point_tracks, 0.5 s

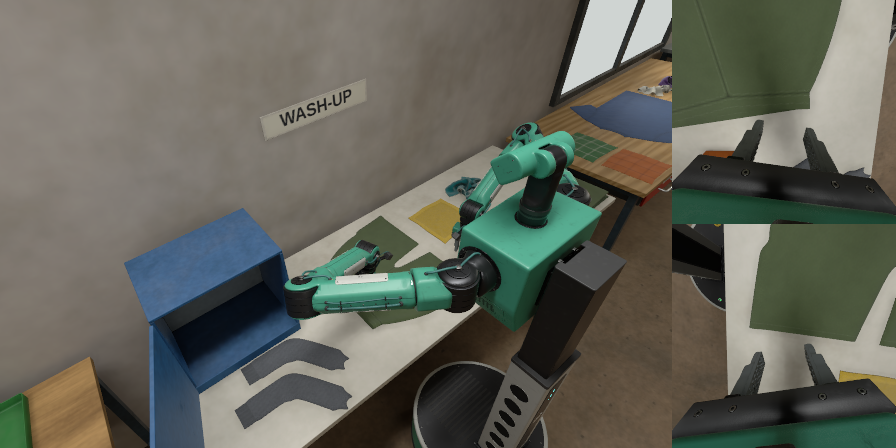R 525 110 1575, 8 76 64, -81 -33 49, 55. L 123 255 1469, 8 76 65, 29 60 -74, 55. Base. Camera 1326, -8 -75 -65
0: (467.5, 227.9, 1.498)
1: (472.4, 253.3, 1.557)
2: (454.5, 246.7, 1.593)
10: (366.2, 268.3, 1.392)
11: (370.7, 297.1, 1.441)
12: (363.8, 282.7, 1.497)
base: (0.000, 0.000, 0.000)

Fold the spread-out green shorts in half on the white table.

0: (474.6, 253.8, 1.515)
1: (476.5, 278.9, 1.572)
2: (463.7, 269.9, 1.614)
10: (371.6, 291.9, 1.421)
11: (377.6, 317.0, 1.478)
12: (367.1, 306.1, 1.521)
